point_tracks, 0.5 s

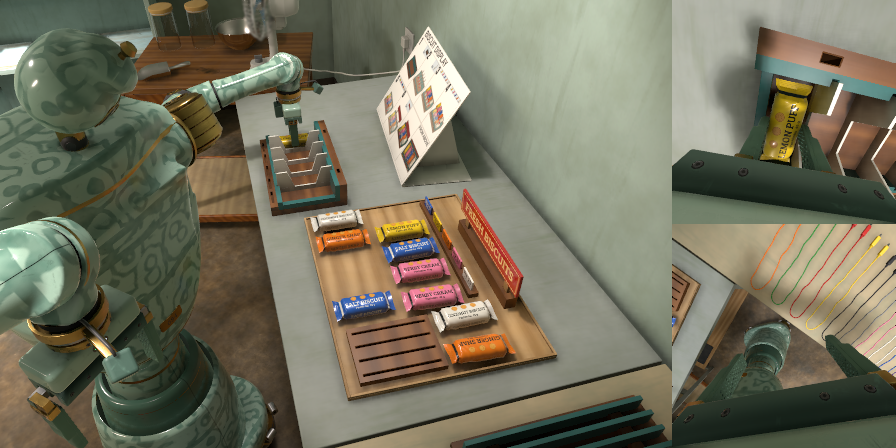R -252 192 588, 3 75 66, -46 60 -66, 110. L -122 -252 1485, 5 75 66, 19 64 -74, 41. Base. Camera 838, -3 -75 -66
0: (77.5, 326.0, 0.509)
1: (154.5, 347.3, 0.631)
2: (70.7, 440.1, 0.545)
10: (288.6, 98.5, 1.406)
11: (294.4, 141.7, 1.463)
12: (291.6, 130.8, 1.508)
base: (0.000, 0.000, 0.000)

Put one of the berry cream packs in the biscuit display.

0: (77.7, 325.9, 0.509)
1: (154.7, 347.3, 0.631)
2: (70.9, 440.0, 0.545)
10: (288.4, 93.9, 1.397)
11: (294.5, 138.9, 1.448)
12: (291.0, 125.4, 1.504)
